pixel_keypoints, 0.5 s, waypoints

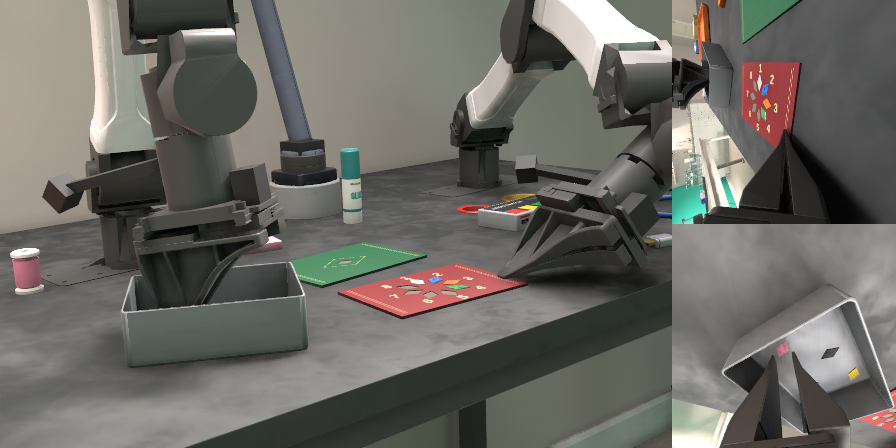R -126 77 693, 18 97 16, 23 -20 95, 19. L 167 44 837, -72 67 -20, 57 73 39, 0. Camera 236, -5 -98 -21

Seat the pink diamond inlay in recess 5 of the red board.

R315434506332664505353643505 L752444500676577500666555500
